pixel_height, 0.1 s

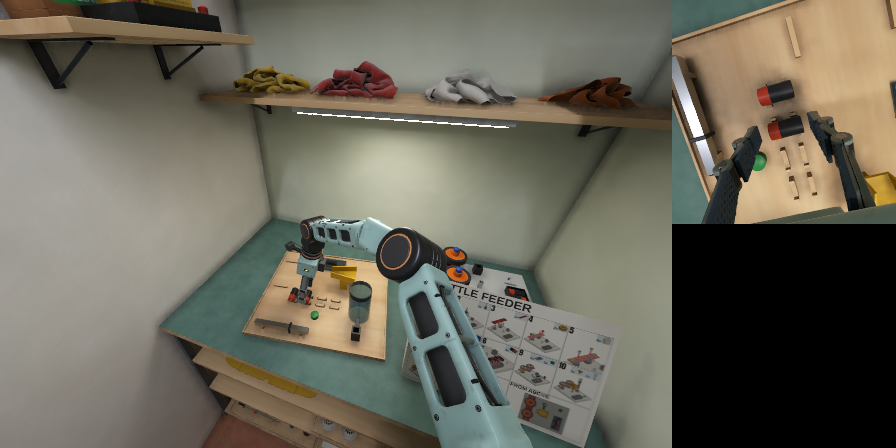R -107 690 596, -17 99 3, 21 0 98, 67. Base. Camera 755, 0 56 83, 100 0 0

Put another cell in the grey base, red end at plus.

R305290062500500500500 B500500500
